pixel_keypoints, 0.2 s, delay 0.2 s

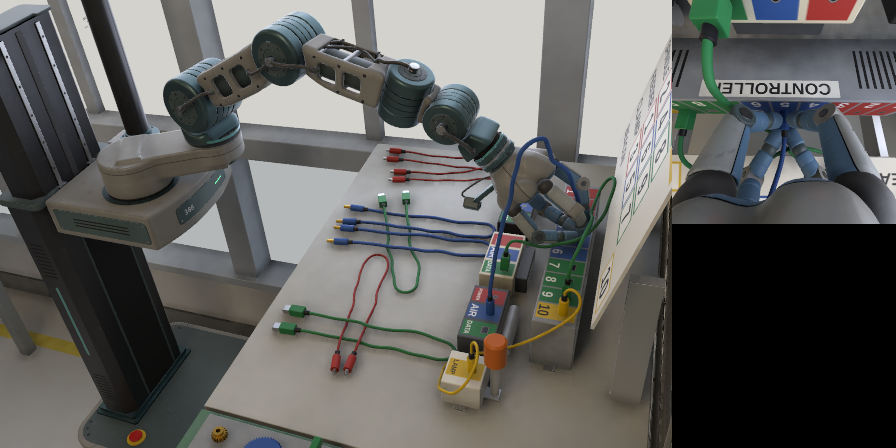R 368 5 1044, 76 64 11, 64 -77 3, 8, tips 0 -15 156, 17 0 156, 0 12 154, -11 0 153. Base. Camera 1634, -12 -80 -59

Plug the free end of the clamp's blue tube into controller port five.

R682427500729524500750483500t500489502i509500502m500516505r483500505 B500500500
